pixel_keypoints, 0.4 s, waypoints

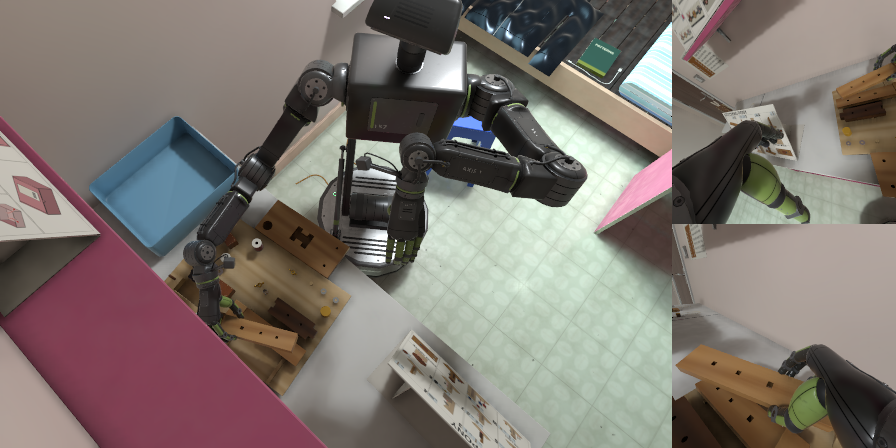R -272 276 1135, 50 62 60, -29 77 -56, 44, tips 15 18 124, 23 76 125, 6 76 125, -10 42 57, -22 41 52. L 130 27 966, -1 36 93, 11 -93 36, 96, tips 15 12 123, 21 -106 124, 4 -106 125, -13 -107 122, -28 -104 102. Base. Camera 1261, 1 -36 -93

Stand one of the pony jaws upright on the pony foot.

R368600510405622499400645500t504540487i498478495m499480494r500500500l500501499 L563487500 B500500500
